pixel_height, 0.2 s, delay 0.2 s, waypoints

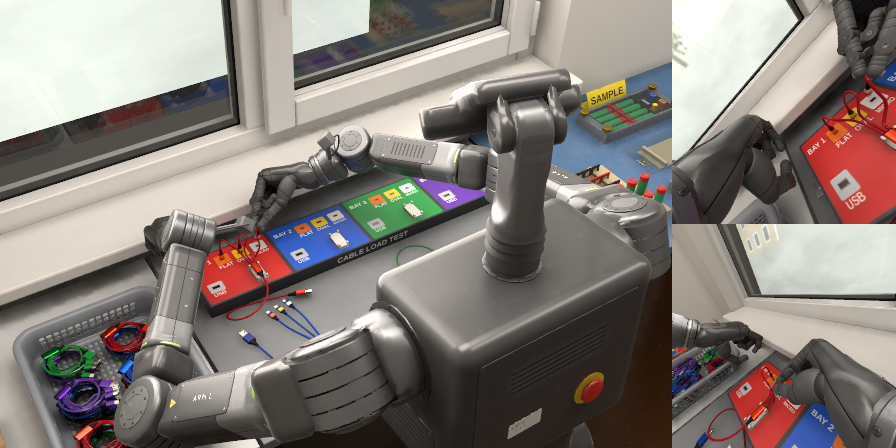R -137 1059 1198, -44 60 -66, -86 -6 51, 0, tips 15 38 126, 17 52 126, 6 44 68, -10 41 60, -22 41 55. L -279 1094 1126, -15 98 12, 38 16 -91, 5, tips 18 -32 106, 18 -62 108, 6 -44 74, -10 -40 66, -21 -39 60. Base. Camera 1160, 0 67 75, 100 0 0

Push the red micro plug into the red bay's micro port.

R257221100500500500501t501510497i501493498m500500499r501500499l500500500 L177260067500500500499t500500500i500500500m500500500r500500499l500500500 B500500500
